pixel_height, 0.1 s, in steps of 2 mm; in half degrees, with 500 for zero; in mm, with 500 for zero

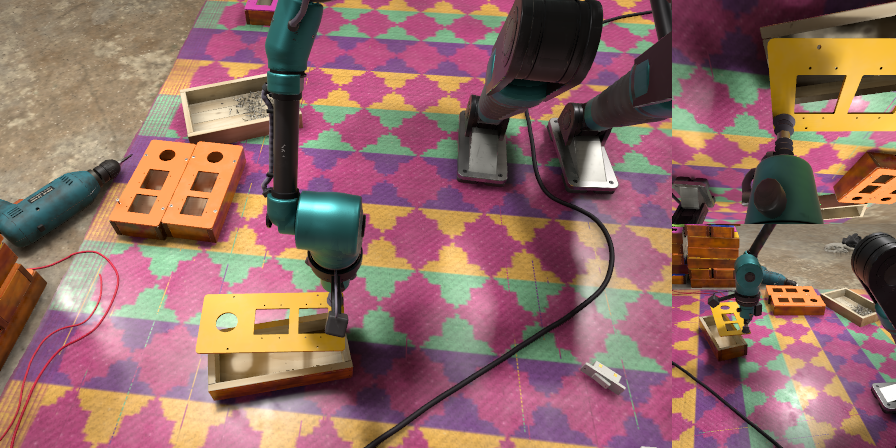R -5 641 347, -1 100 -1, -97 -1 -25, 0. Camera 723, 0 80 60, 100 1 0

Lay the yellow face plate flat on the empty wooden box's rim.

R333309035499486501500
